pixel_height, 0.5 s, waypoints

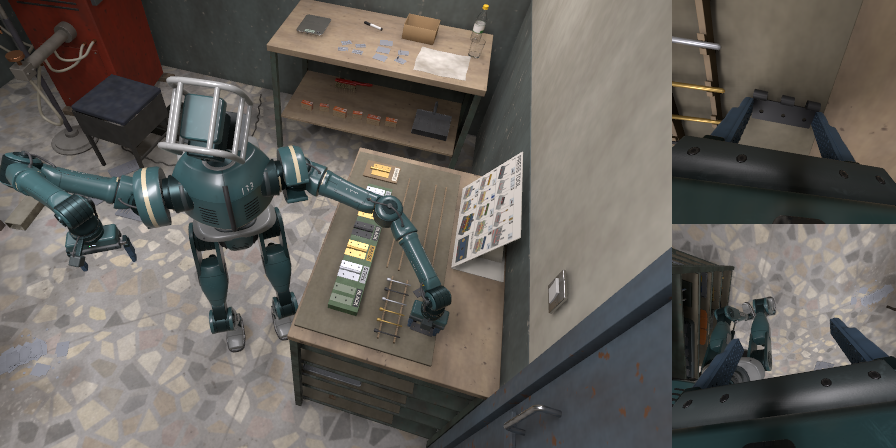R -550 967 595, 0 100 0, -96 0 -27, 110. L 352 1291 572, 0 100 1, 93 0 -36, 74. Base. Camera 1317, 4 79 61, 100 -5 0

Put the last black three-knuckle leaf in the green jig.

R108260350 L415316074500542500486 B500500500
